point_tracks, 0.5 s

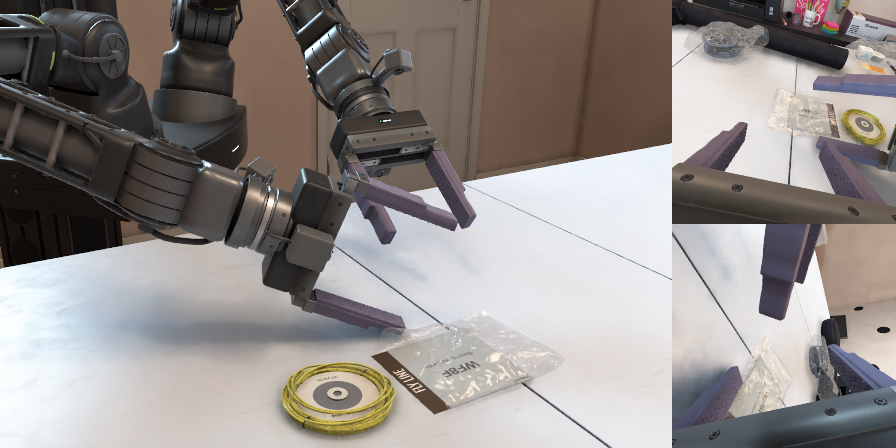R 80 48 738, 91 32 24, 39 -87 -30, 110. L 99 -2 819, 37 80 -48, -89 16 -42, 93. Camera 388, 1 -93 -37
0: (304.0, 232.3, 0.709)
1: (388.8, 325.2, 0.757)
2: (443.8, 213.9, 0.718)
10: (381.3, 140.1, 0.876)
11: (380.6, 229.4, 0.795)
12: (466.7, 212.7, 0.843)

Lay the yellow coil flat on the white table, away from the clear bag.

0: (345.5, 251.4, 0.666)
1: (432.4, 348.6, 0.715)
2: (493.6, 231.7, 0.676)
10: (381.5, 140.3, 0.876)
11: (373.8, 231.0, 0.792)
12: (473.0, 211.8, 0.846)
